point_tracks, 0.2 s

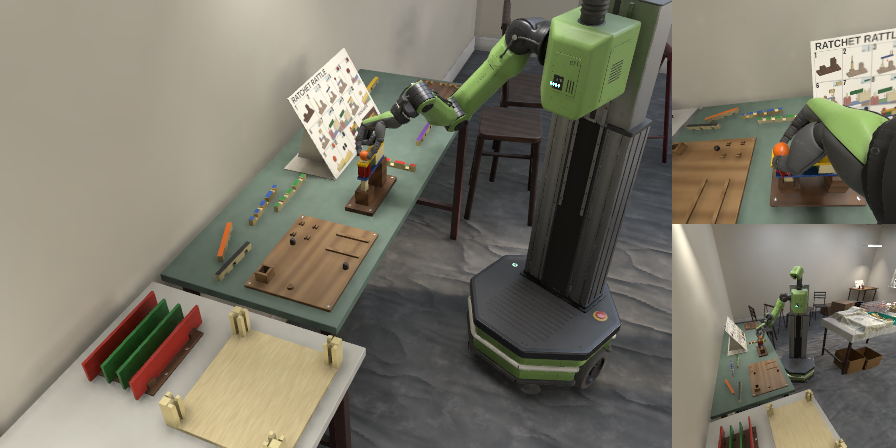R 82 -205 1835, -34 94 6, -77 -31 56, 11, tips 15 28 124, 15 63 126, 7 44 70, -10 40 61. Base. Camera 1131, -5 -79 -61
0: (377.6, 112.3, 1.827)
1: (367.8, 153.2, 1.826)
2: (359.3, 150.5, 1.843)
3: (0.015, 0.028, 0.124)
4: (0.015, 0.063, 0.126)
5: (0.007, 0.044, 0.070)
6: (-0.010, 0.040, 0.061)
base: (0.000, 0.000, 0.000)

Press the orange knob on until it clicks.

0: (377.6, 112.1, 1.827)
1: (366.2, 152.6, 1.829)
2: (360.7, 150.8, 1.840)
3: (0.016, 0.037, 0.122)
4: (0.016, 0.054, 0.123)
5: (0.007, 0.044, 0.068)
6: (-0.010, 0.040, 0.060)
